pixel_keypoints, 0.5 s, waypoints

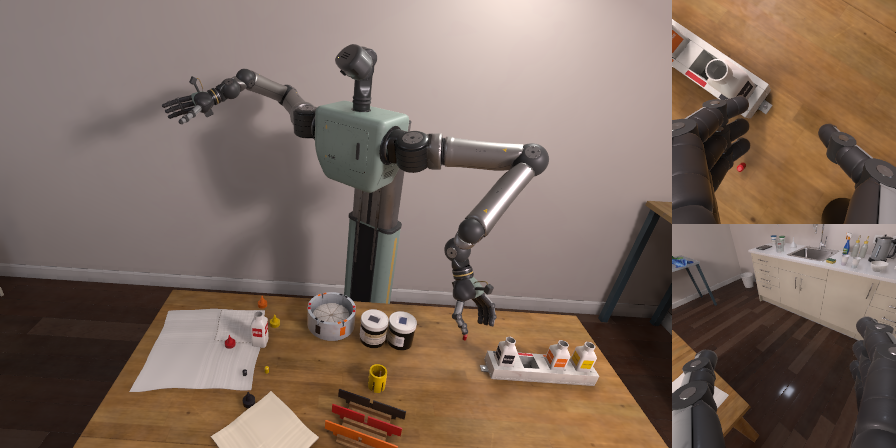R -590 -400 1475, -77 54 -35, -61 -44 66, 126, tips 0 -75 145, 23 74 147, 0 74 147, -23 74 147. L 421 304 1214, 24 97 4, -88 23 -41, 66, tips 0 43 145, 23 -41 146, 0 -41 147, -23 -41 147. Base. Camera 1007, 5 -87 -49

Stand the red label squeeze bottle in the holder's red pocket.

R369316500 L580581513563638525594641491t500501500i500500500r500500500 B500500500
